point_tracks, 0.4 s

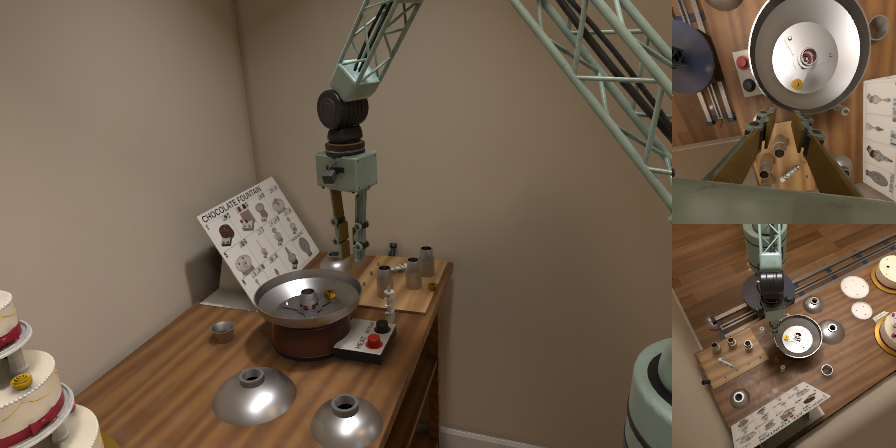R 37 64 1226, 7 94 34, -77 -17 62, 32. Camera 665, -7 -94 -33
0: (347.5, 202.0, 1.185)
1: (359.1, 251.7, 1.210)
2: (341.9, 247.4, 1.242)

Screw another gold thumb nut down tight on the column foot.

0: (369.1, 194.6, 1.212)
1: (383.7, 242.4, 1.240)
2: (359.7, 240.5, 1.263)
